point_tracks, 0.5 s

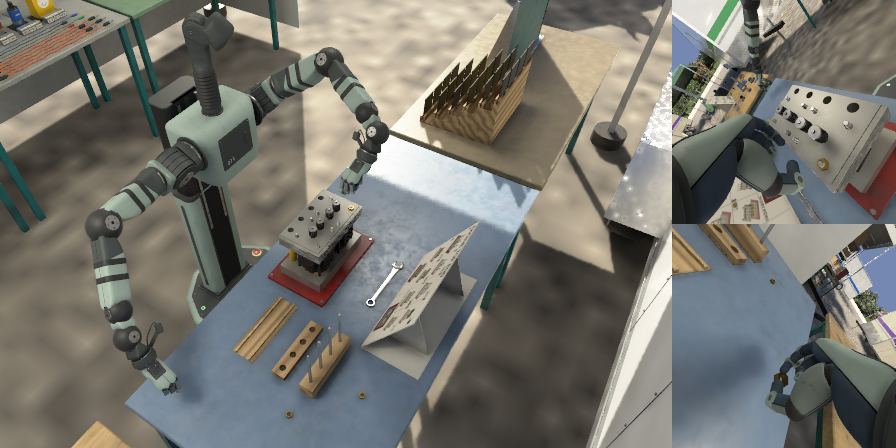R -449 449 1458, 2 69 73, 78 44 -44, 6, tips 15 25 90, 16 51 92, 6 38 53, -8 36 47. L 47 -103 1650, 2 68 74, 71 -53 47, 15, tips 14 -20 91, 14 -58 91, 5 -37 63, -8 -34 55. Base. Camera 1428, -1 -68 -74
0: (160.1, 365.1, 1.371)
1: (168.3, 383.9, 1.464)
2: (174.5, 389.4, 1.452)
3: (0.015, 0.025, 0.090)
4: (0.016, 0.051, 0.092)
5: (0.006, 0.038, 0.053)
6: (-0.008, 0.036, 0.047)
10: (350.3, 160.3, 1.562)
11: (354.0, 187.1, 1.658)
12: (346.3, 192.7, 1.642)
13: (0.014, -0.020, 0.091)
14: (0.014, -0.058, 0.091)
15: (0.005, -0.037, 0.063)
16: (-0.008, -0.034, 0.055)
base: (0.000, 0.000, 0.000)

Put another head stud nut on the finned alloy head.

0: (190.2, 333.6, 1.389)
1: (196.3, 355.5, 1.479)
2: (202.8, 357.3, 1.475)
3: (0.016, 0.034, 0.087)
4: (0.017, 0.042, 0.087)
5: (0.006, 0.038, 0.052)
10: (350.5, 160.3, 1.562)
11: (354.1, 187.1, 1.658)
12: (346.4, 192.6, 1.642)
13: (0.014, -0.020, 0.090)
14: (0.014, -0.058, 0.092)
